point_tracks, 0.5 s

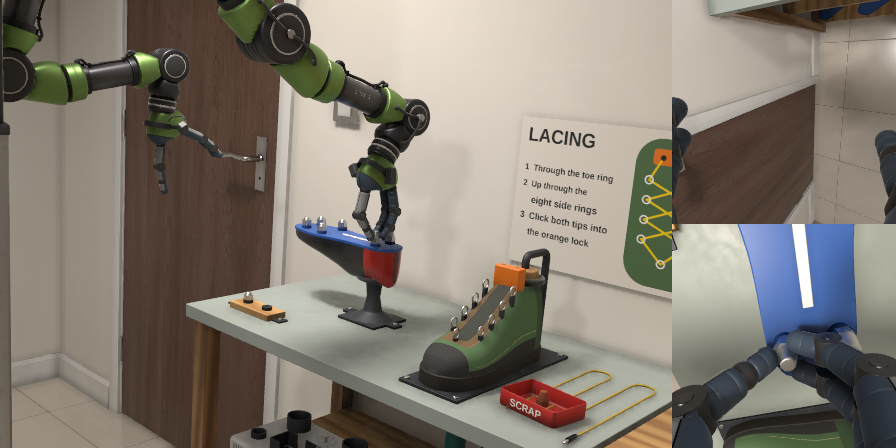R 78 16 1612, -2 98 22, 76 -12 64, 6, tips 0 -13 145, 12 10 146, -12 11 146. L -329 -123 1835, 37 80 48, -71 57 -40, 126, tips 0 75 145, 12 -74 147, -12 -74 147. Base. Camera 1287, 6 -98 -19
0: (376.3, 170.9, 1.586)
1: (369.4, 231.8, 1.603)
2: (379.1, 230.1, 1.620)
3: (0.000, -0.013, 0.145)
4: (0.012, 0.010, 0.146)
5: (-0.012, 0.011, 0.146)
10: (163.4, 122.8, 1.778)
11: (162.8, 186.5, 1.806)
12: (213.8, 150.9, 1.865)
13: (0.000, 0.075, 0.145)
14: (0.012, -0.074, 0.147)
15: (-0.012, -0.074, 0.147)
base: (0.000, 0.000, 0.000)

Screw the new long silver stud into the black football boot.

0: (378.1, 170.9, 1.593)
1: (369.8, 230.5, 1.619)
2: (378.9, 231.8, 1.609)
3: (0.000, -0.008, 0.144)
4: (0.012, 0.007, 0.145)
5: (-0.012, 0.010, 0.146)
10: (163.6, 122.8, 1.778)
11: (162.9, 186.4, 1.806)
12: (213.9, 150.9, 1.864)
